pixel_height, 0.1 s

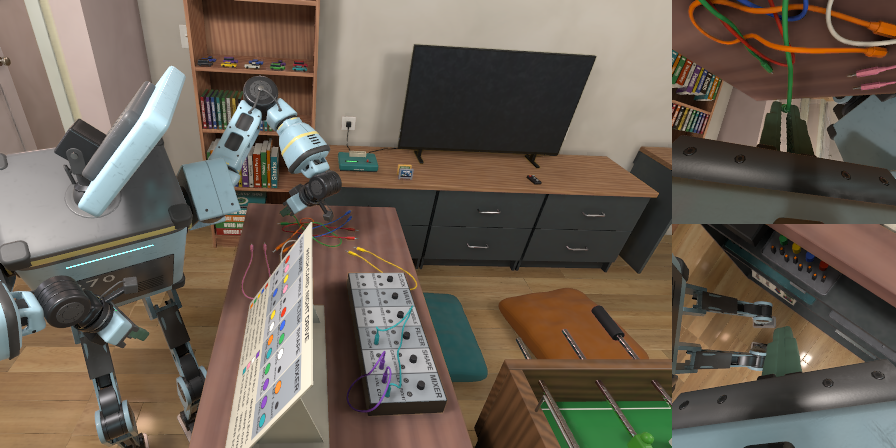R -377 721 613, 33 85 41, 78 1 -63, 0. L -112 694 1101, -57 71 41, -58 1 -81, 8. Base. Camera 781, 4 55 83, 100 -7 0

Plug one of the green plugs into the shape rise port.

R140333060500500500501 L291209110492503489492 B500500500
